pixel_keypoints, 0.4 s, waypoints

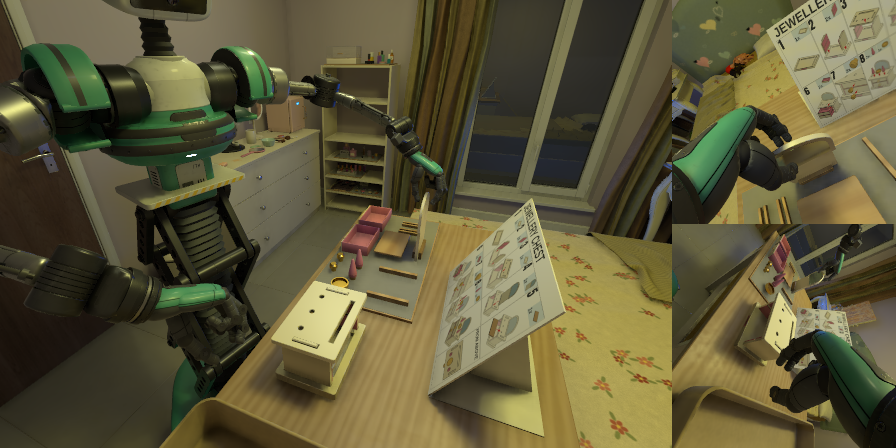R -171 185 491, 40 87 28, 52 -46 72, 29, tips 15 25 125, 24 69 125, 6 69 125, -10 40 66, -21 39 60. L 265 -74 959, -5 95 32, -92 -17 35, 30, tips 14 -24 124, 23 -69 125, 6 -69 125, -10 -40 67, -21 -39 60. Base. Camera 575, -1 -89 -46

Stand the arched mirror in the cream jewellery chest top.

R346583500374701497400661503t500500500i500500500m500500500r500500500l500500500 L593408509578467508595471508t500500500i500500500m500500500r500500500l500500500
